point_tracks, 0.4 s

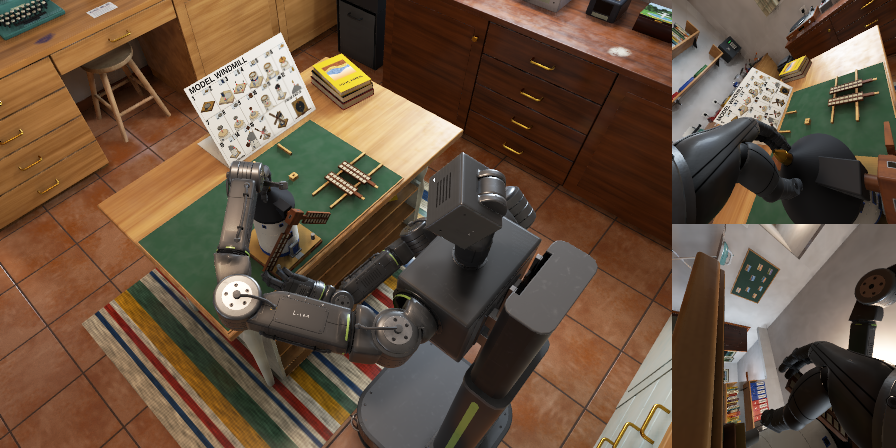R -174 135 1350, -72 -53 44, -53 2 -85, 49, tips 13 8 104, 20 70 105, 6 69 105, -8 34 55, -18 33 50. L -185 -85 1293, 3 57 82, 4 82 -57, 34, tips 12 -17 104, 20 -64 105, 7 -63 105, -8 -34 55, -18 -33 50. Base. Camera 1226, -3 -60 -80
0: (302.2, 298.0, 1.296)
1: (279.8, 270.8, 1.379)
2: (263.8, 273.3, 1.320)
3: (0.013, 0.008, 0.104)
4: (0.020, 0.070, 0.105)
5: (0.006, 0.069, 0.105)
6: (-0.008, 0.034, 0.055)
7: (-0.018, 0.033, 0.050)
10: (257.8, 160.0, 1.195)
11: (264.4, 198.9, 1.277)
12: (265.4, 182.8, 1.309)
13: (0.012, -0.017, 0.104)
14: (0.020, -0.064, 0.105)
15: (0.007, -0.063, 0.105)
16: (-0.008, -0.034, 0.055)
17: (-0.018, -0.033, 0.050)
base: (0.000, 0.000, 0.000)

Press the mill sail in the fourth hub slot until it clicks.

0: (298.6, 300.5, 1.301)
1: (276.7, 273.3, 1.384)
2: (261.0, 275.2, 1.326)
3: (0.013, 0.007, 0.104)
5: (-0.002, 0.065, 0.105)
7: (-0.017, 0.033, 0.050)
10: (259.2, 162.2, 1.206)
11: (265.9, 199.5, 1.290)
12: (266.7, 188.4, 1.313)
13: (0.013, -0.021, 0.104)
14: (0.019, -0.061, 0.105)
15: (0.005, -0.047, 0.104)
